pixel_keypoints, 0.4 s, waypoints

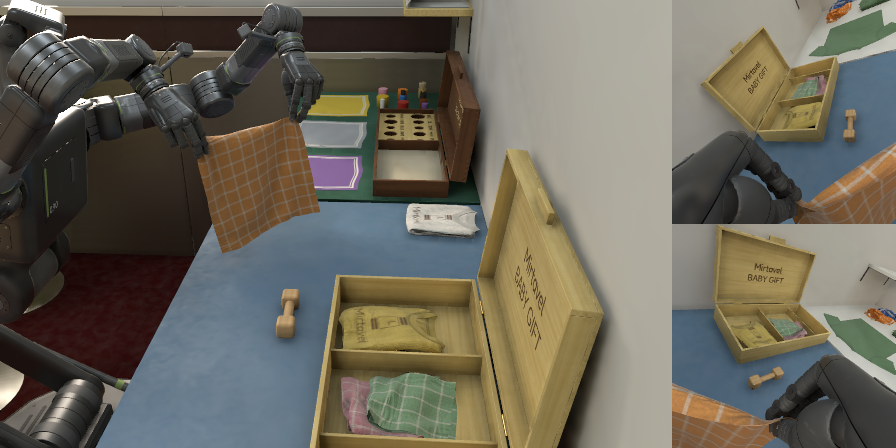R -273 -147 1315, 30 80 52, 55 29 -78, 0, tips 16 43 124, 25 49 125, 6 46 125, -10 43 56, -22 42 51. L -89 -236 1432, -7 95 31, -54 -29 79, 0, tips 12 -38 125, 23 -46 124, 7 -51 126, -10 -43 55, -22 -42 51. Base. Camera 1561, -1 -88 -47

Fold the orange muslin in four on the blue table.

R330297517349378515354382512t503532483i493483492m498487491r500500500l500500500 L461265507452346505457348504t505479493i498505498m498508496r500500501l500500500 B500500500
